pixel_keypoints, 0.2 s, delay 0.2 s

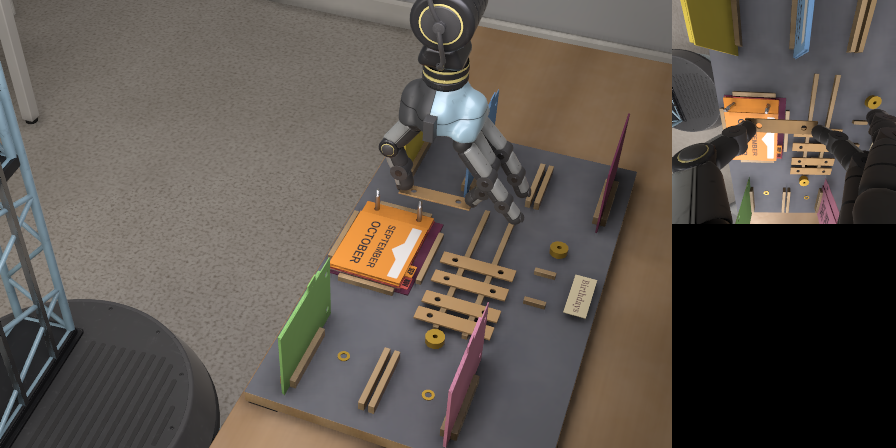R 144 -54 1377, 2 75 66, 92 24 -30, 75, tips 0 -50 175, 30 111 167, 0 49 177, -30 116 165. Camera 1002, -1 -74 -67

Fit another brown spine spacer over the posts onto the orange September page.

R569328524540421520593441524t500506499i500500500m500491499r500502499
